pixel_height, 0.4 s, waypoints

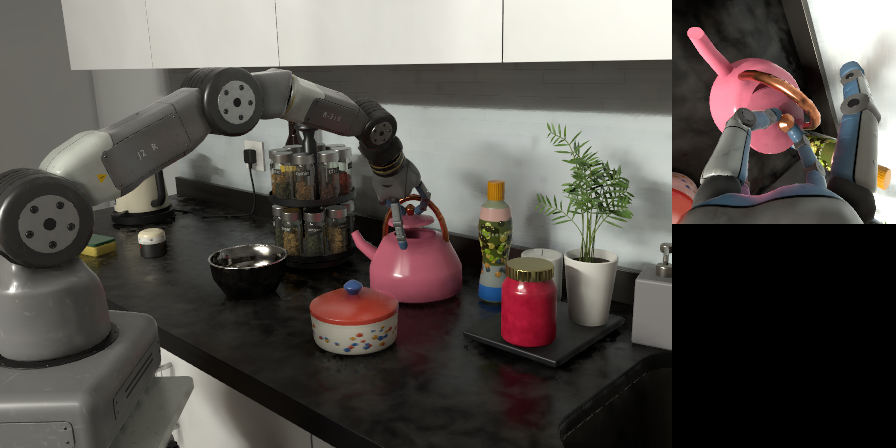R 120 300 1222, 31 77 56, 92 -10 -38, 14, tips 0 -13 123, 76 0 122, 0 14 123, -78 0 121. Camera 466, -1 25 97, 100 5 0

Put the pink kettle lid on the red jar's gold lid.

R402204183500500500487t500510495i500500499m500486493r501500500
